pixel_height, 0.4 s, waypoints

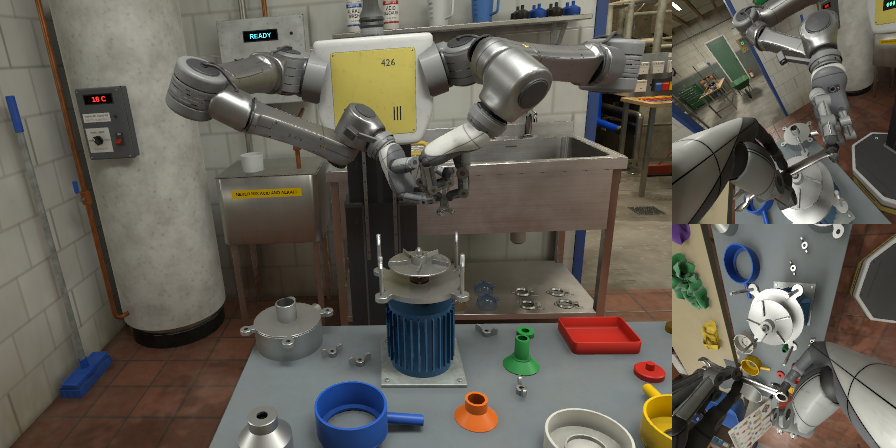R 187 251 928, 79 -1 -61, -1 100 -3, 14, tips 15 30 134, 16 72 136, 7 47 78, -11 44 71. L 176 258 848, 3 99 17, 99 0 -17, 0, tips 18 -40 122, 19 -62 124, 7 -48 72, -11 -44 64. Base. Camera 602, -2 32 95, 100 7 0

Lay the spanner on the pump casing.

R433182351500500500499t500500500i500499500m500500502r500500500 L444198344501501500501t501495498i500504499m500500500r500501501 B500500500
